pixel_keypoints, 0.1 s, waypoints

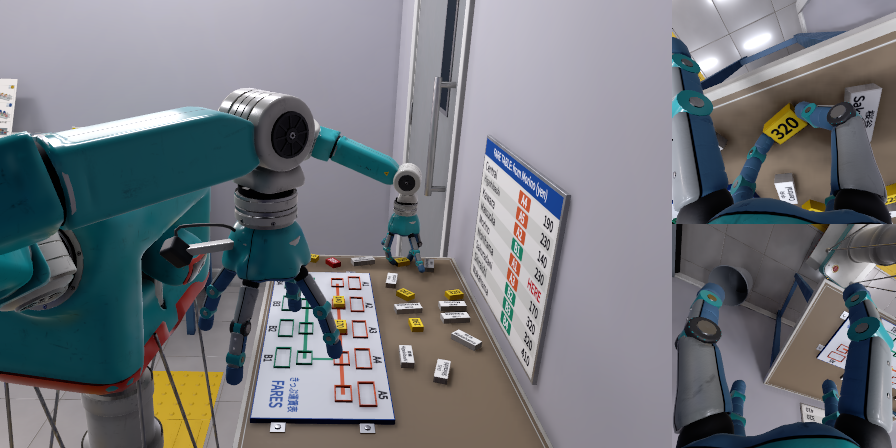R -70 114 594, -3 94 35, 32 -32 89, 126, tips 0 -73 123, 72 0 123, 0 72 123, -72 0 123. L 170 89 1487, -3 94 35, 90 -13 41, 34, tips 0 23 123, 93 0 111, 0 -24 124, -93 0 111. Base. Camera 1435, 3 -94 -35

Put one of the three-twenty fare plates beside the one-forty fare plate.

R430500500i500500500 L567485500572548499556551501t500502500i502500498m500500499r497500497 B500500500
